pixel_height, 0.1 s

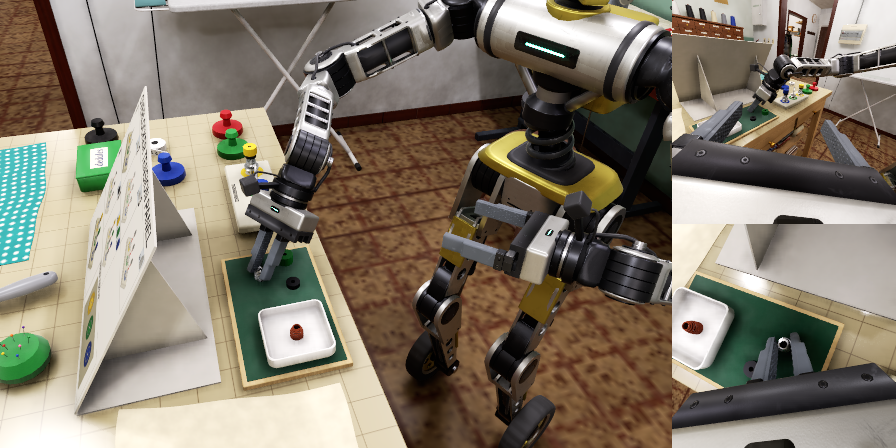R -113 626 656, -37 82 -44, -77 0 64, 19. L 197 475 596, -83 7 55, 56 14 82, 110. Base. Camera 656, 1 63 78, 100 -2 0

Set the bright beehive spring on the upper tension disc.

R259262044500500500494 B500500500
